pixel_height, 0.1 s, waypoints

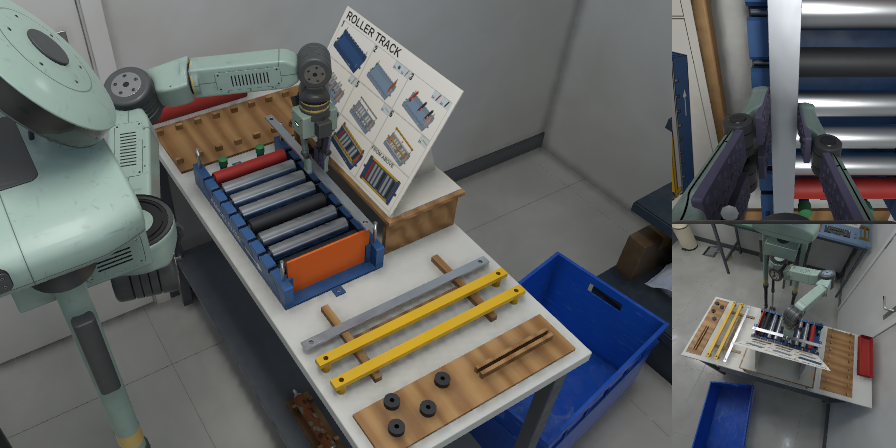R -35 935 1193, 0 100 0, -86 0 -52, 19. Base. Camera 1076, 1 68 73, 100 -1 0

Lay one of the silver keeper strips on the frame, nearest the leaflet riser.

R321160140500500500490 B500499500
